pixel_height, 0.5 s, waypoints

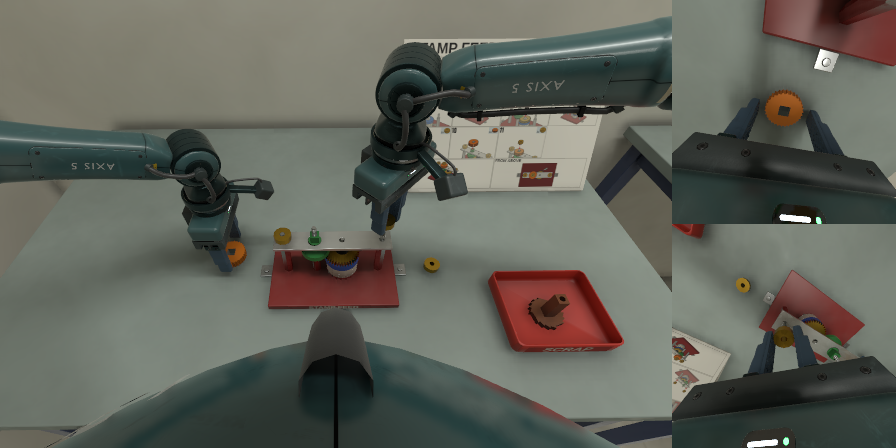R 76 367 318, 1 100 0, -69 1 -72, 26. L -196 486 350, -1 100 0, 0 0 -100, 66. Base. Head 0 50. Camera 511, 0 77 64, 100 0 0

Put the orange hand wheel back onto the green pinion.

R384227123500500500490 L230251014500500500500
